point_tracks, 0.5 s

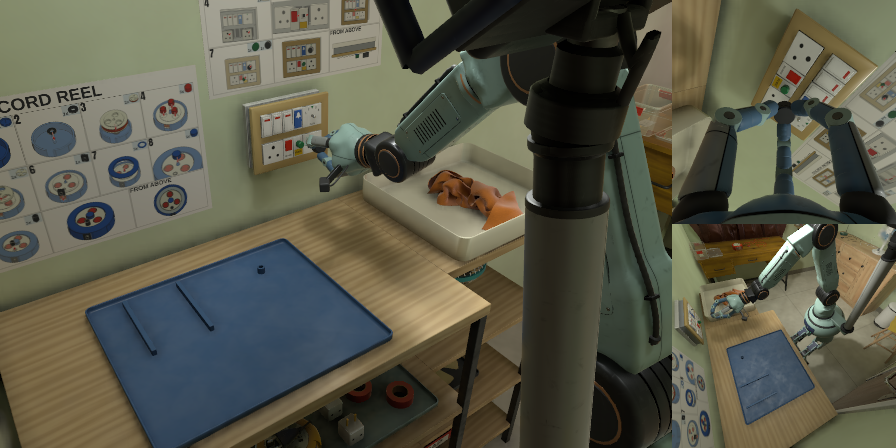R -29 -151 1105, -56 -15 82, -16 -94 -29, 18, tips 0 -16 146, 15 9 146, -15 9 145. Base. Camera 663, 1 -85 -53
0: (356.3, 149.2, 1.007)
1: (322.1, 155.9, 1.111)
2: (318.8, 136.9, 1.100)
3: (0.000, -0.016, 0.146)
4: (0.015, 0.009, 0.146)
5: (-0.015, 0.009, 0.145)
base: (0.000, 0.000, 0.000)

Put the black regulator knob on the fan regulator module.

0: (358.9, 139.6, 1.057)
1: (322.4, 126.3, 1.146)
2: (322.3, 115.4, 1.134)
3: (0.000, 0.010, 0.130)
4: (-0.015, -0.011, 0.122)
5: (0.013, -0.007, 0.124)
